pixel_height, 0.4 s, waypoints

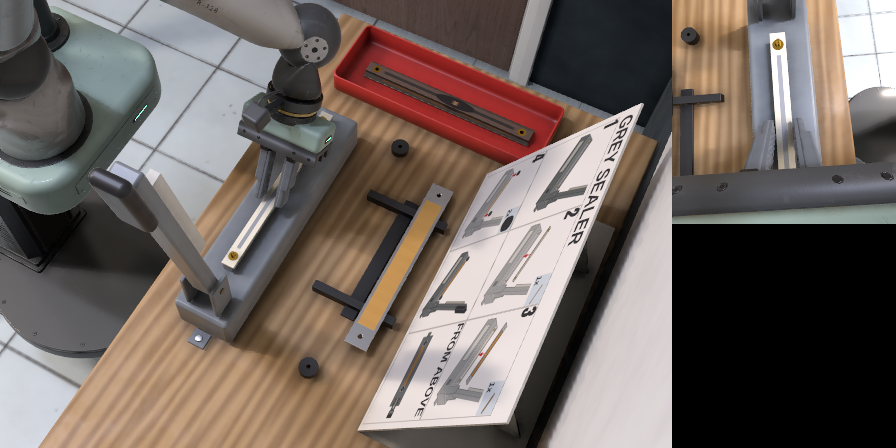R -81 1012 614, -23 87 -44, -88 0 47, 19. Camera 1097, 0 87 49, 100 0 0

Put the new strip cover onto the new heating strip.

R271189091500500500513
